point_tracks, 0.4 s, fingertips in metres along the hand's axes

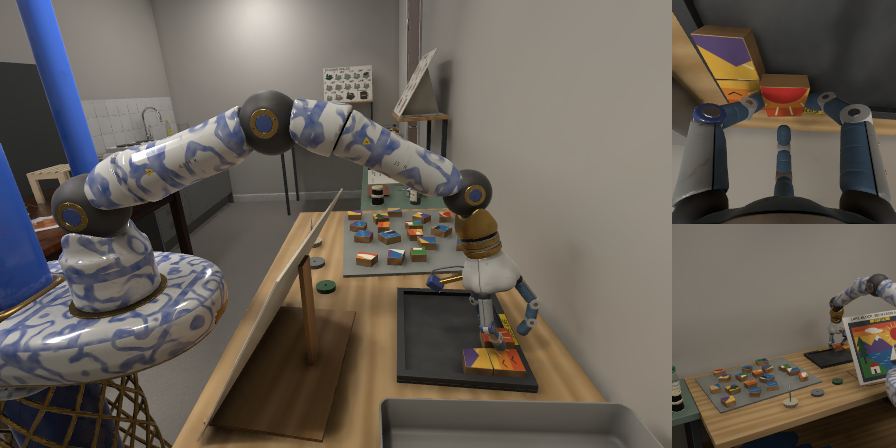R 290 183 607, 33 93 18, 62 -36 70, 45, tips 0 -32 147, 29 18 147, -22 13 145. Base. Camera 448, -6 -93 -35
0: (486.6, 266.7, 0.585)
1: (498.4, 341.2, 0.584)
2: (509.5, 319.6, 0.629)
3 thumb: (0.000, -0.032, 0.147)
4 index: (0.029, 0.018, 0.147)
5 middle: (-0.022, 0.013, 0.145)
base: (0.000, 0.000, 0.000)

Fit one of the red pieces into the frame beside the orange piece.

0: (483.9, 266.7, 0.598)
1: (499.8, 341.3, 0.585)
2: (510.4, 321.8, 0.632)
3 thumb: (0.000, -0.033, 0.146)
4 index: (0.029, 0.018, 0.148)
